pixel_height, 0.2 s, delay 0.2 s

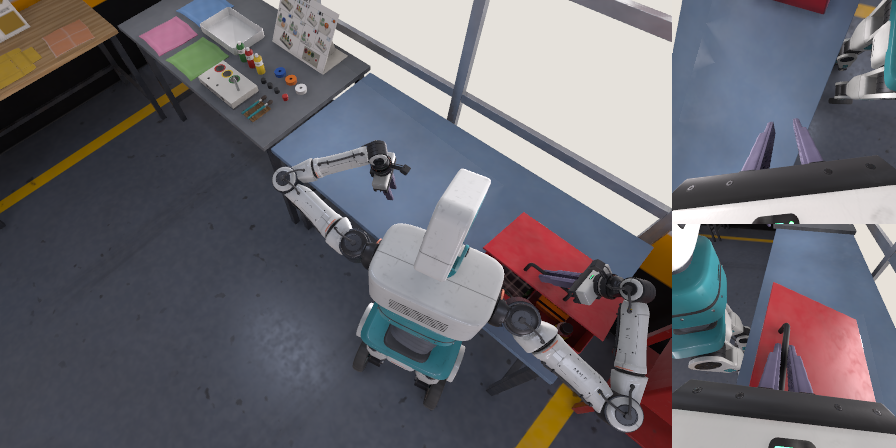R 561 1227 465, -49 74 46, 73 6 68, 12. L 103 1229 807, 21 97 8, -30 14 -94, 34. Base. Camera 1489, -7 87 48, 100 8 0

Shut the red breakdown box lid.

R536284217496500505496 L390191260 B500500500
